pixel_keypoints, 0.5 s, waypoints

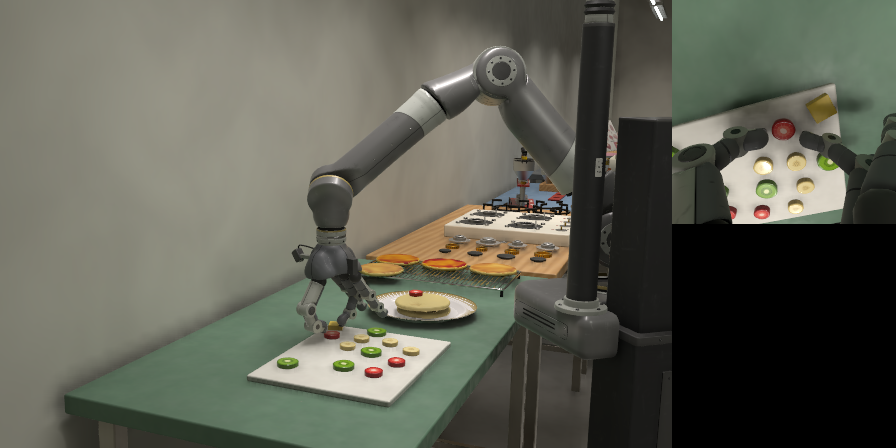R -8 209 1586, 1 98 18, 69 -14 71, 37, tips 0 -31 158, 30 125 157, 0 29 160, -30 123 159. Base. Camera 510, 1 -99 -17

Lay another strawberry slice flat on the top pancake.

R495576502484667501506656503t500500500i500500500m500500500r500503497 B500500500
